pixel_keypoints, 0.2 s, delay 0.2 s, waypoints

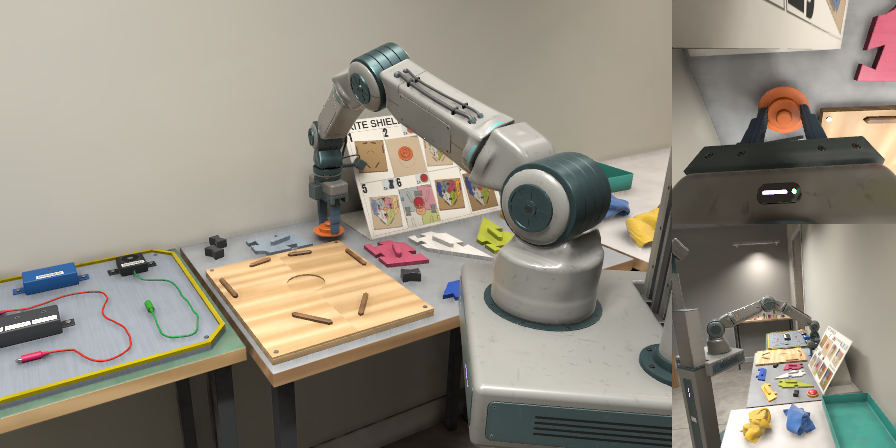R -17 3 1453, 2 93 37, 51 31 -80, 46. Base. Camera 569, -1 -93 -37

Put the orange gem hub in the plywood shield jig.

R486419450481487450494498454 B501500500
